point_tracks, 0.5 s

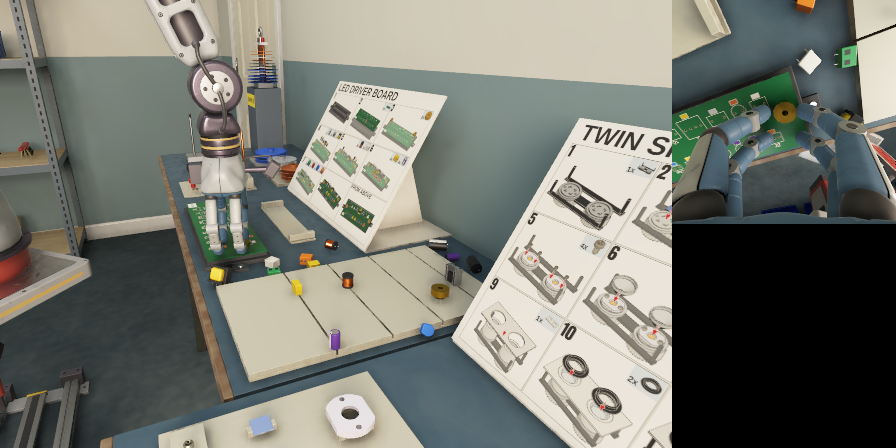R -178 28 750, 1 93 37, 10 36 -93, 28, tips 18 -22 147, 18 22 147, -18 21 147, -18 -21 146. Base. Camera 339, 0 -93 -37
0: (222.8, 170.8, 0.706)
1: (232.0, 234.0, 0.772)
2: (228.5, 245.3, 0.728)
3: (0.018, -0.022, 0.147)
4: (0.018, 0.022, 0.147)
5: (-0.018, 0.021, 0.147)
6: (-0.018, -0.021, 0.146)
base: (0.000, 0.000, 0.000)

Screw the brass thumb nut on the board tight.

0: (229.0, 173.5, 0.690)
1: (223.2, 241.9, 0.741)
2: (248.9, 245.1, 0.728)
3: (0.018, -0.022, 0.146)
